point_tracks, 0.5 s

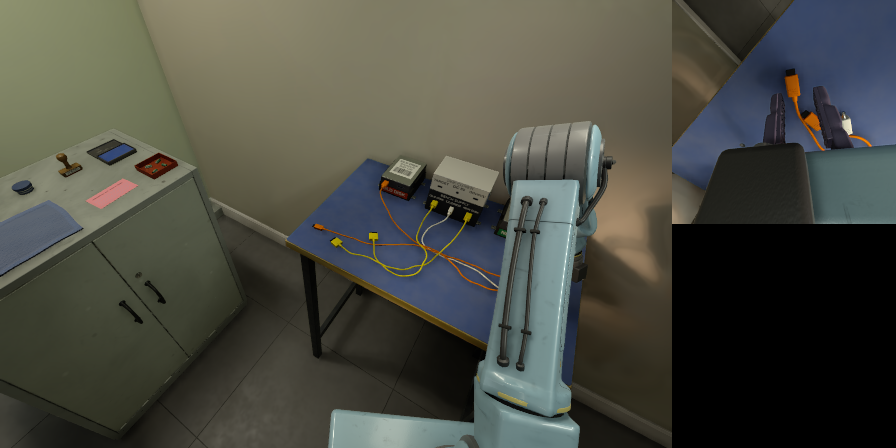R 518 162 731, 17 90 40, -89 31 -32, 29. Base. Camera 680, 0 -70 -71
0: (563.2, 247.8, 0.682)
1: (563.8, 288.3, 0.738)
2: (549.7, 296.4, 0.723)
base: (0.000, 0.000, 0.000)

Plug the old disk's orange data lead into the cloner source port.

0: (558.8, 255.9, 0.698)
1: (559.2, 295.5, 0.754)
2: (546.1, 302.7, 0.740)
